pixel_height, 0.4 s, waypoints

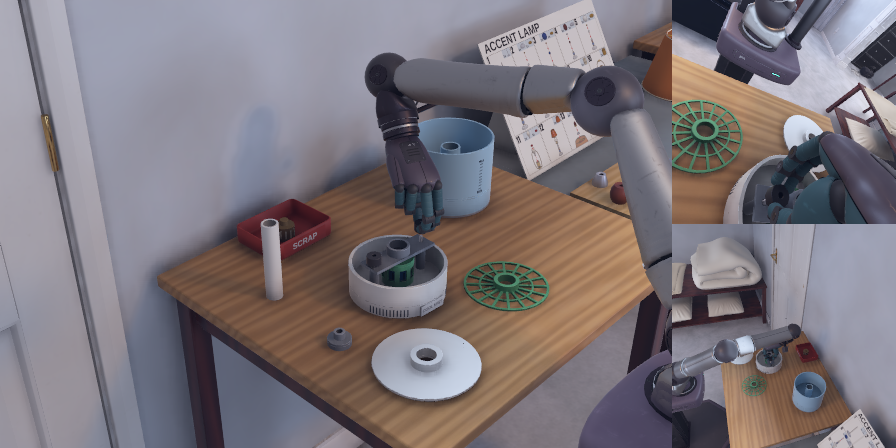R 122 752 1256, 0 100 0, 32 0 -95, 16, tips 14 32 124, 24 62 125, 6 63 125, -10 43 56, -22 41 51. Base. Camera 867, -1 52 86, 100 2 0

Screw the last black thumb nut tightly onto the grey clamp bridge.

R421224105500500500485t501518494i498491497m500491497r500500500l501499501
